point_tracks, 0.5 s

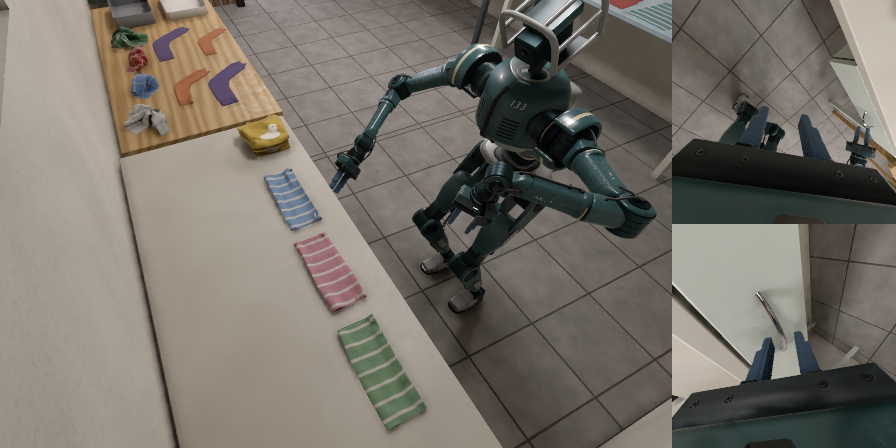R -5 -140 1556, -54 84 -6, 47 36 80, 29. L 353 2 1140, -19 55 81, -85 -51 14, 43. Base. Camera 1879, 1 -64 -77
0: (350.5, 161.3, 1.564)
1: (330.7, 184.1, 1.537)
2: (336.7, 189.6, 1.576)
10: (479.8, 198.4, 1.043)
11: (449.4, 218.0, 1.145)
12: (469.1, 229.1, 1.136)
base: (0.000, 0.000, 0.000)

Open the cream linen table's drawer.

0: (349.0, 163.7, 1.560)
1: (329.3, 186.6, 1.533)
2: (334.9, 191.8, 1.570)
10: (479.9, 198.4, 1.043)
11: (449.5, 218.0, 1.145)
12: (469.2, 229.1, 1.136)
